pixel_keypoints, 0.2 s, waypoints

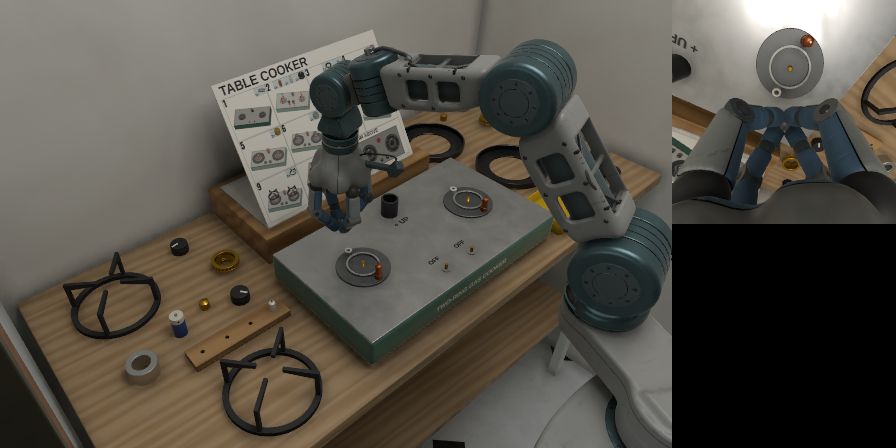R 9 -5 1045, 2 77 64, -91 28 -32, 5, tips 0 -12 155, 12 0 156, 0 12 156, -12 0 156. Base. Camera 832, -2 -77 -64

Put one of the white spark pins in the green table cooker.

R510408506516487505506492506t500531476i455500458m500455458r545500458 B500500500
